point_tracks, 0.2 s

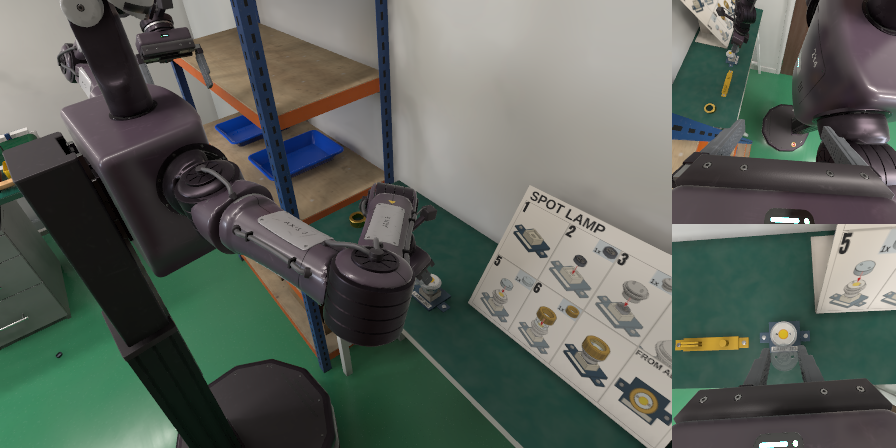R 184 109 973, 44 51 74, 58 47 -67, 38. L -337 -299 962, 36 93 7, -82 35 -46, 110. Base. Camera 1621, -11 -77 -63
0: (400.2, 247.0, 0.884)
1: (409.0, 265.2, 0.992)
2: (427.6, 279.4, 0.953)
10: (160.4, 34.1, 0.954)
11: (151.5, 92.8, 0.932)
12: (209.5, 80.7, 0.992)
base: (0.000, 0.000, 0.000)

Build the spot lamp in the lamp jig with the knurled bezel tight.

0: (409.3, 243.5, 0.897)
1: (417.5, 262.1, 1.004)
2: (435.3, 275.4, 0.967)
10: (160.1, 34.2, 0.954)
11: (151.3, 92.9, 0.932)
12: (209.3, 80.7, 0.992)
